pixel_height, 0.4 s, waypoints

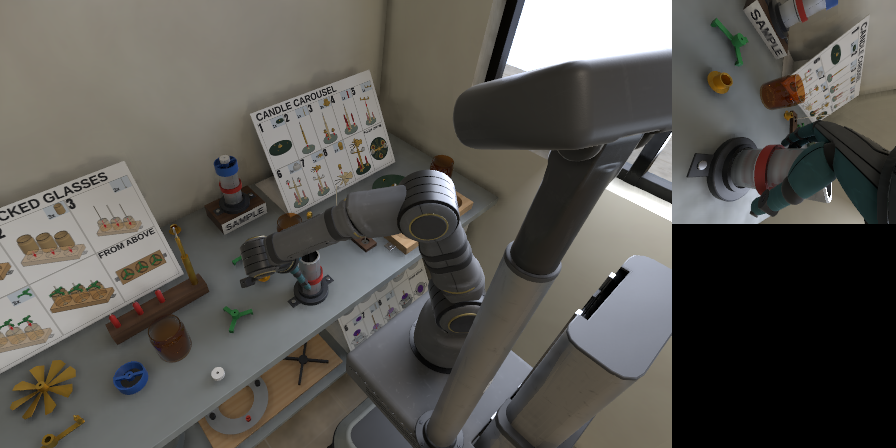R -61 740 587, 44 90 0, 2 -1 100, 72, tips 13 -4 105, 18 81 106, 3 80 106. Base. Camera 816, 0 71 71, 100 0 0

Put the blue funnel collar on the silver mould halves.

R307265094500500500503t500499500i500503500m500503500
